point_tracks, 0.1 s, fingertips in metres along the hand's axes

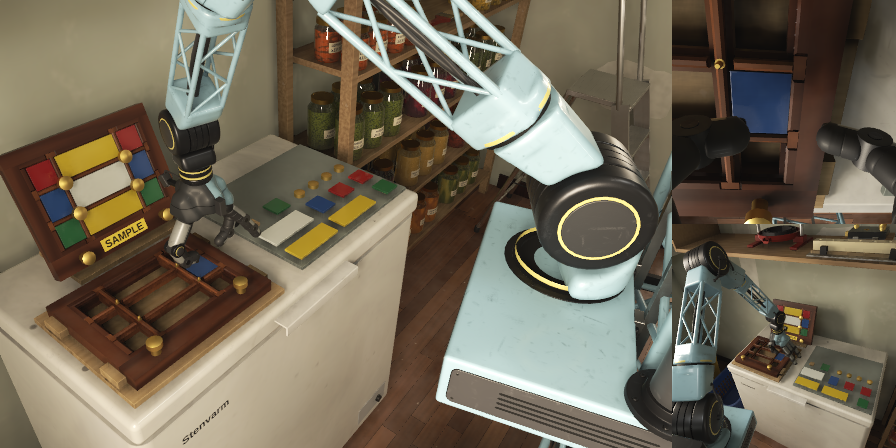R -259 55 1156, -2 80 60, 61 -47 64, 45, tips 0 -36 159, 30 105 171, 0 33 161, -30 108 170. Base. Camera 1649, 4 -81 -58
0: (199.3, 201.3, 1.084)
1: (194.0, 258.4, 1.135)
2: (218.4, 242.2, 1.177)
3 thumb: (0.000, -0.036, 0.159)
4 index: (0.030, 0.105, 0.171)
5 middle: (0.000, 0.033, 0.161)
6 ring: (-0.030, 0.108, 0.170)
base: (0.000, 0.000, 0.000)

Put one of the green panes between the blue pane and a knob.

0: (225.0, 184.0, 1.107)
1: (218.3, 241.1, 1.158)
2: (242.2, 225.3, 1.201)
3 thumb: (0.000, -0.036, 0.158)
4 index: (0.030, 0.121, 0.160)
5 middle: (0.000, 0.035, 0.160)
6 ring: (-0.030, 0.119, 0.162)
